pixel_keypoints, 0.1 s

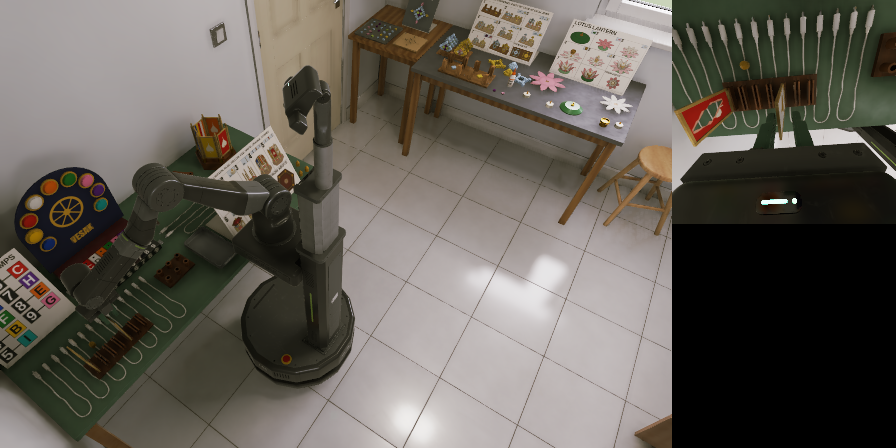R -724 296 1431, -1 62 78, 55 -65 52, 23. Base. Camera 1469, 1 -62 -78

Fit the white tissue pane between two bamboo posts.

R261612508271647507281632507 B500500500
